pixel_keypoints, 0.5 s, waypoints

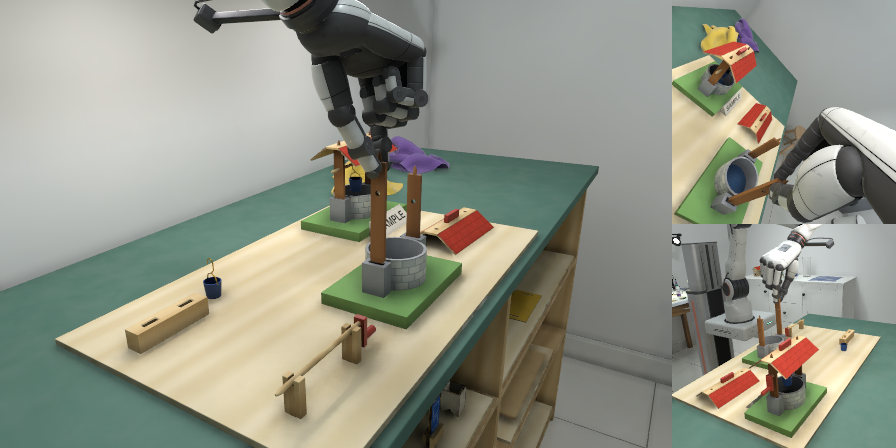R 51 -81 656, 25 93 29, 59 -38 71, 0, tips 21 54 176, 23 76 178, 9 64 90, -15 60 80, -31 59 73. Base. Camera 361, -2 -94 -34

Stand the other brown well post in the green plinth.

R517273507536420507544413507t501506498i501494498m500500500r500501500l501500500 B500500500
